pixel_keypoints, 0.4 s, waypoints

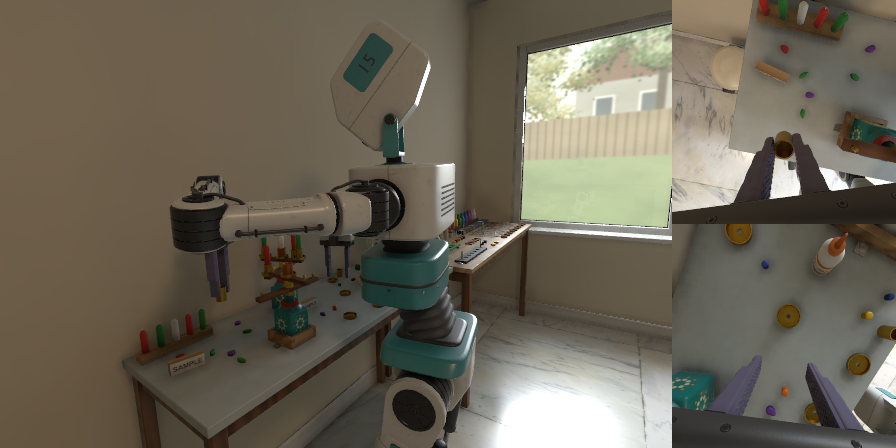R 9 197 1379, 4 99 15, 93 2 -36, 65. L -295 168 891, 4 99 16, 31 -17 93, 26. Base. Camera 528, -4 -99 -16

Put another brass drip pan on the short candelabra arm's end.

R507548555498589550517590559 L380528500387595486382598514 B500500500
